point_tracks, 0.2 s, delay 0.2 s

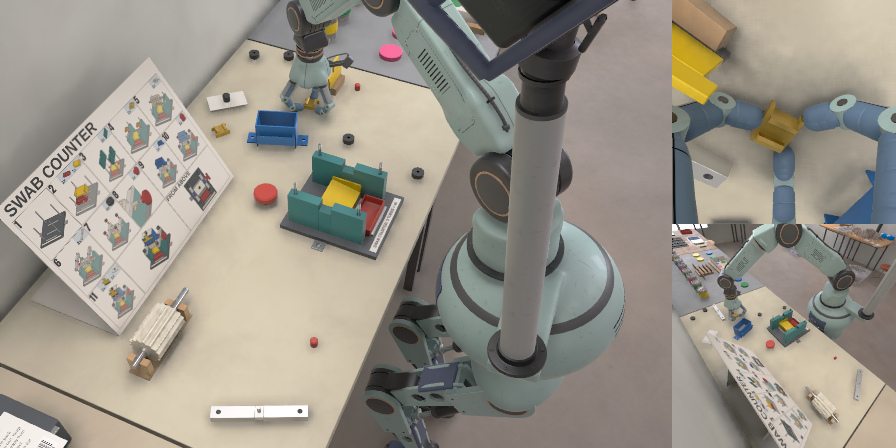R -60 -275 1545, -2 64 77, -23 75 -62, 34, tips 0 -26 133, 21 12 132, -22 13 132. Base. Camera 1013, 2 -64 -77
0: (309.0, 65.3, 1.453)
1: (312.7, 99.7, 1.562)
2: (306.8, 114.4, 1.529)
3: (0.000, -0.026, 0.133)
4: (0.021, 0.012, 0.132)
5: (-0.022, 0.013, 0.132)
base: (0.000, 0.000, 0.000)

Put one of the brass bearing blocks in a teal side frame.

0: (310.0, 56.4, 1.409)
1: (312.3, 95.3, 1.513)
2: (307.9, 105.3, 1.489)
3: (0.000, -0.021, 0.131)
4: (0.016, 0.009, 0.130)
5: (-0.017, 0.008, 0.130)
